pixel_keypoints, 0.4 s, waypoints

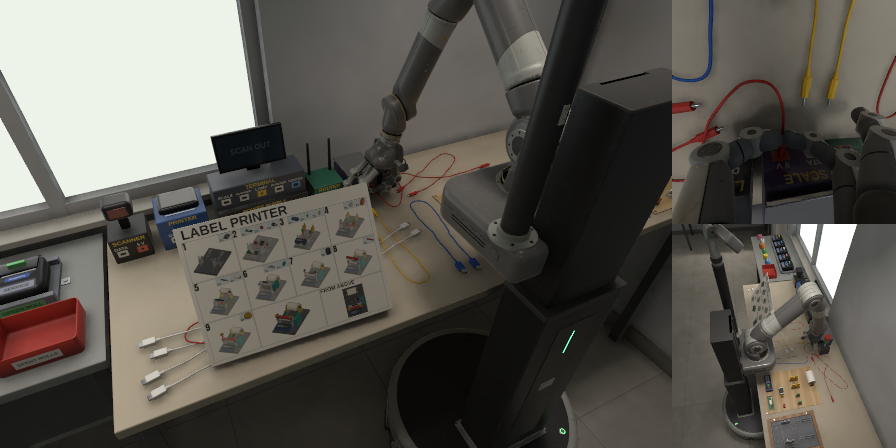R 123 -102 1362, -18 80 58, -89 12 -45, 0, tips 0 -14 159, 30 96 176, 0 8 161, -30 95 176. Base. Camera 816, -2 -78 -63

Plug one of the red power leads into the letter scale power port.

R547399500543449502533451497t500494499i500529481m500509499r500525484 B500500500
